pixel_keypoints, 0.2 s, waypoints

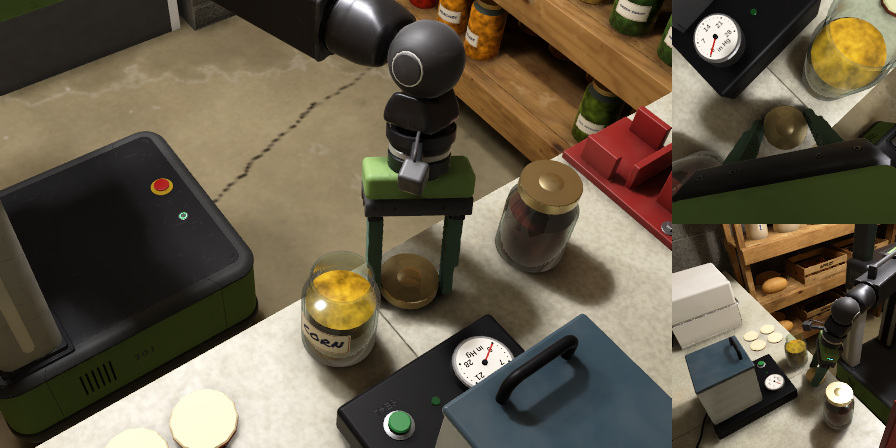R 82 62 900, -1 85 52, -100 2 -6, 68. Camera 759, 3 -62 -78

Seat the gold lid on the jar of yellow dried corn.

R581423482609566483539568483
